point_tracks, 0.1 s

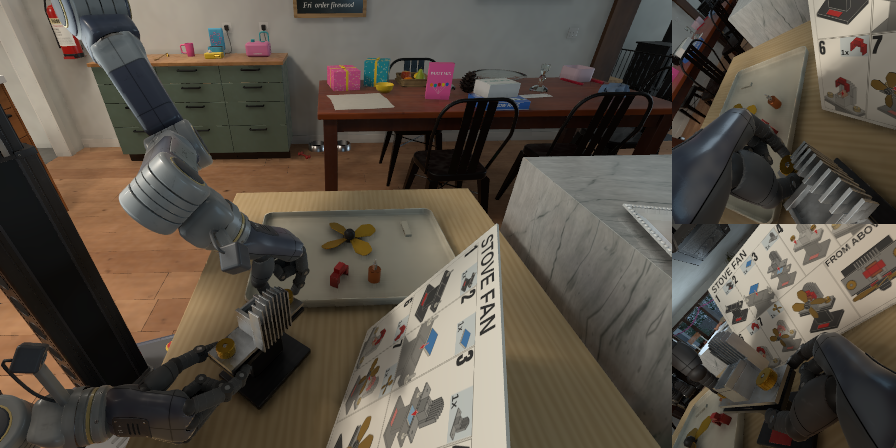R -149 186 466, 57 -30 76, 82 32 -48, 29, tips 14 18 124, 14 78 125, 6 45 63, -10 43 56, -22 41 51. L -80 107 529, 1 83 56, -80 34 -49, 10, tips 15 -30 124, 15 -65 125, 6 -44 73, -10 -40 65, -22 -39 59. Base. Camera 497, -1 -83 -56
0: (136.4, 426.2, 0.374)
1: (214.1, 350.4, 0.478)
2: (237.8, 368.8, 0.454)
3: (0.014, 0.018, 0.124)
4: (0.014, 0.078, 0.125)
5: (0.006, 0.045, 0.063)
6: (-0.010, 0.043, 0.056)
7: (-0.022, 0.041, 0.051)
10: (274.7, 228.4, 0.462)
11: (274.6, 296.4, 0.522)
12: (291.3, 287.9, 0.536)
13: (0.015, -0.030, 0.124)
14: (0.015, -0.065, 0.125)
15: (0.006, -0.044, 0.073)
16: (-0.010, -0.040, 0.065)
17: (-0.022, -0.039, 0.059)
base: (0.000, 0.000, 0.000)

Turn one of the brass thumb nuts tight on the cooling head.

0: (136.2, 426.7, 0.374)
1: (217.4, 353.7, 0.474)
2: (233.6, 366.2, 0.458)
3: (0.015, 0.052, 0.114)
4: (0.019, 0.042, 0.114)
5: (0.007, 0.045, 0.063)
6: (-0.010, 0.043, 0.055)
7: (-0.021, 0.041, 0.051)
10: (274.8, 228.9, 0.462)
11: (276.7, 293.8, 0.527)
12: (289.5, 291.2, 0.531)
13: (0.020, -0.071, 0.103)
14: (0.023, -0.025, 0.103)
15: (0.007, -0.044, 0.071)
16: (-0.010, -0.040, 0.062)
17: (-0.021, -0.039, 0.056)
